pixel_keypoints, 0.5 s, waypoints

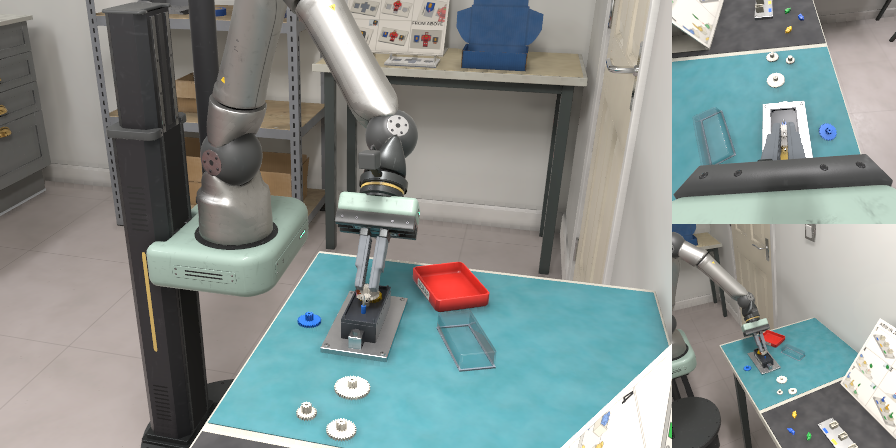R 43 79 972, -17 94 -31, -97 -10 24, 8. Camera 1340, 0 -91 -41

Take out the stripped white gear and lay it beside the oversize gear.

R547446452544574451528571448
